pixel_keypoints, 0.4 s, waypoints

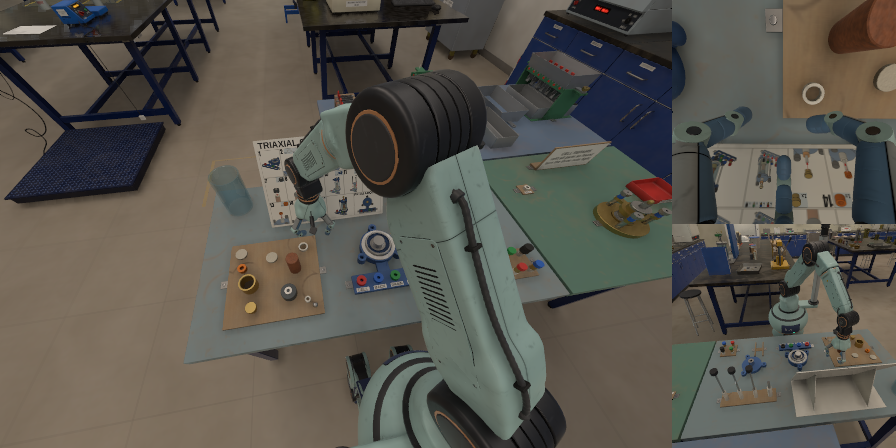R -75 11 742, 0 57 82, -94 -29 20, 64, tips 0 -49 147, 31 18 138, -31 18 138. Base. Camera 683, 0 -57 -82

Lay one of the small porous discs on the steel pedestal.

R440480508456517510439508505t500518489i496497495m504498495
